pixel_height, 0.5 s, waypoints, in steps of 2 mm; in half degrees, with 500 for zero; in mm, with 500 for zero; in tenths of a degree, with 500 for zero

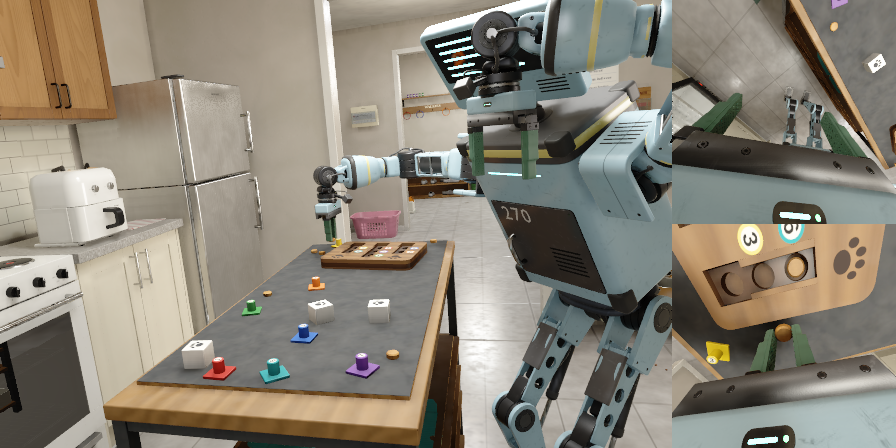R -50 350 1666, 0 100 1, -41 1 -91, 23. L 265 87 818, 0 100 0, -39 0 92, 110. Base. Camera 1275, -2 18 98, 100 10 0

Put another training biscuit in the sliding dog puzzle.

R366233462500500499497 L501169594
